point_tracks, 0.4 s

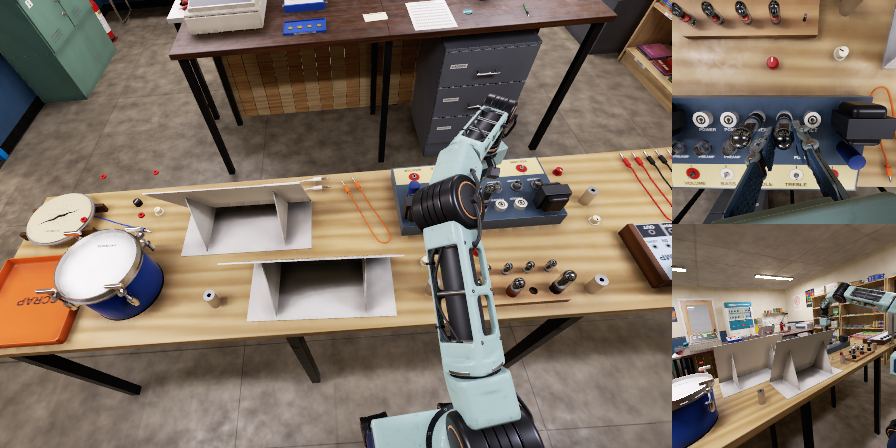R 386 -95 1016, 8 56 82, -95 30 -11, 28. Base. Camera 945, -6 -57 -82
0: (477.8, 161.3, 0.918)
1: (474.8, 188.2, 1.019)
2: (459.7, 193.0, 1.014)
base: (0.000, 0.000, 0.000)

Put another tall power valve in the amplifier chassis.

0: (476.8, 164.0, 0.926)
1: (472.3, 190.7, 1.027)
2: (460.3, 194.5, 1.022)
